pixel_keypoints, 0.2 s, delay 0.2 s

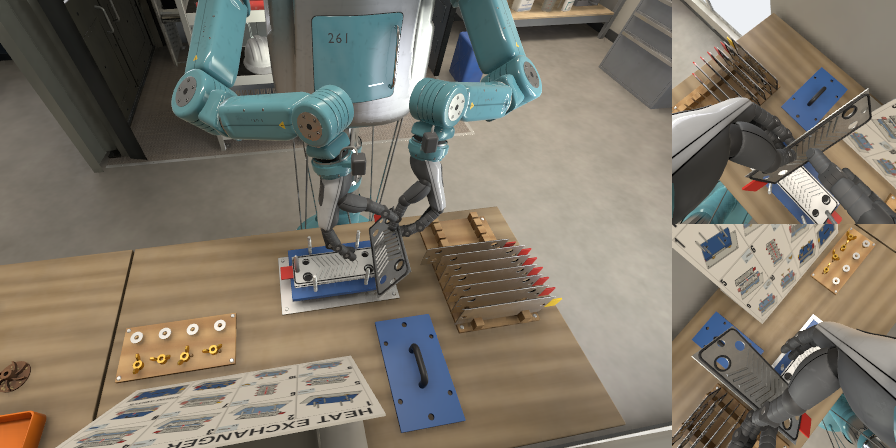R 58 19 603, 74 48 47, -67 63 39, 87, tips 15 -4 124, 24 98 125, 6 98 125. L 110 4 635, -67 67 33, -74 -55 -39, 0, tips 15 -44 123, 24 -57 125, 6 -58 125. Base. Camera 733, 2 -62 -79

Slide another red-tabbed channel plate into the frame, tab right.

R490470550562495526521551529t500501500i500500500m500500500 L608433500554498500562506500t501485493i498510496m500506497 B500500500
